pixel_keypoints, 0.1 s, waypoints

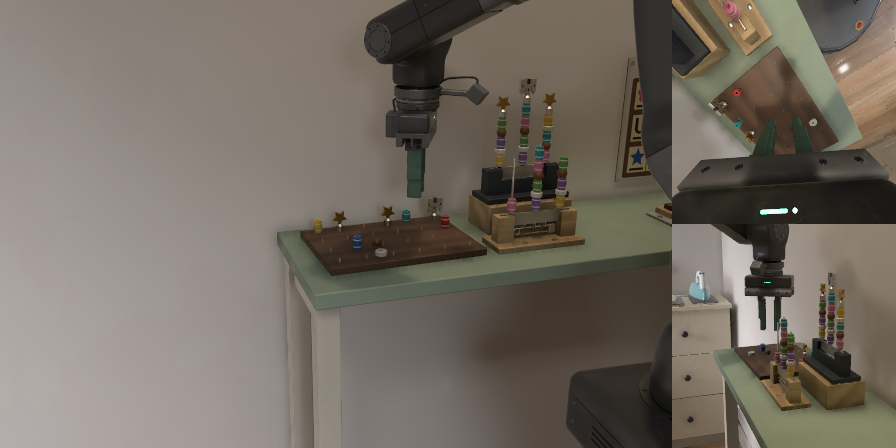R 121 -56 1136, 1 95 32, -23 32 -92, 23. Camera 1262, -1 -95 -33

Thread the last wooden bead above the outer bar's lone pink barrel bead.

R547363505547471506545485505
